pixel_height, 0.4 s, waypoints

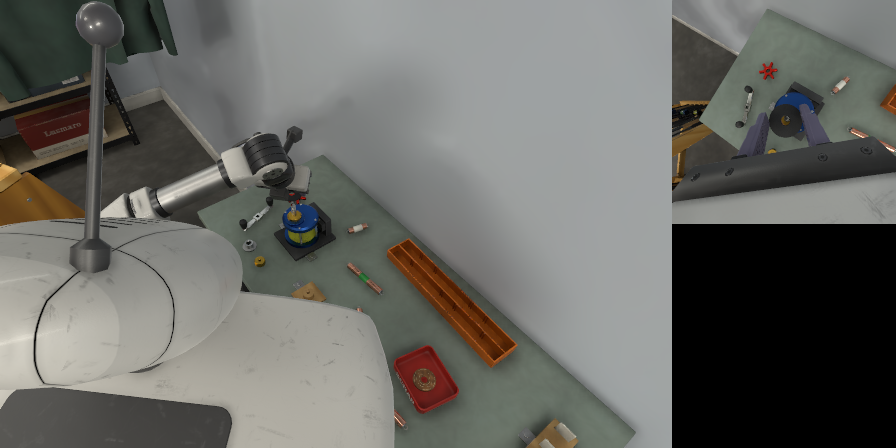R -108 638 686, 8 84 53, 98 2 -18, 44. Camera 826, -1 74 67, 100 1 0

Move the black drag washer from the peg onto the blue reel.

R291192173503492498488
